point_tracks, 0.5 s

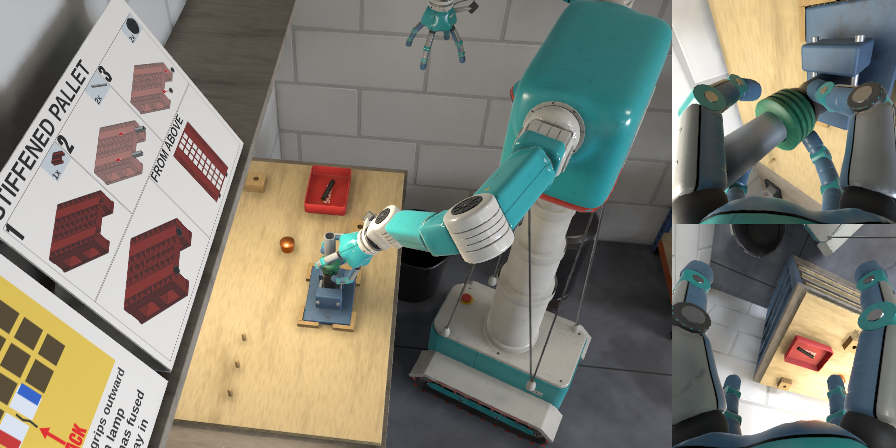R 250 -437 1771, 0 67 74, -49 65 -58, 126, tips 0 -73 123, 72 0 123, 0 72 123, -72 0 123. L -13 90 1588, -62 39 68, 70 -11 71, 53, tips 0 33 123, 33 0 123, 0 -33 123, -32 0 123. Base. Camera 1388, 0 -67 -74
0: (439.4, 6.7, 1.681)
1: (445.8, 35.0, 1.813)
2: (422.2, 64.5, 1.728)
3: (0.000, -0.073, 0.123)
4: (0.072, 0.000, 0.123)
5: (0.000, 0.072, 0.123)
6: (-0.072, 0.000, 0.123)
10: (363.9, 243.0, 1.507)
11: (340.5, 260.4, 1.614)
12: (317.9, 265.3, 1.563)
13: (0.000, 0.033, 0.123)
14: (0.033, 0.000, 0.123)
15: (0.000, -0.033, 0.123)
16: (-0.032, 0.000, 0.123)
base: (0.000, 0.000, 0.000)

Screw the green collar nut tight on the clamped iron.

0: (439.3, 6.7, 1.681)
1: (445.7, 35.1, 1.813)
2: (422.1, 64.6, 1.728)
10: (358.1, 218.6, 1.553)
11: (330.5, 253.9, 1.630)
12: (331.5, 269.9, 1.551)
13: (0.000, 0.039, 0.123)
14: (0.039, 0.000, 0.123)
15: (0.000, -0.038, 0.123)
16: (-0.039, 0.000, 0.123)
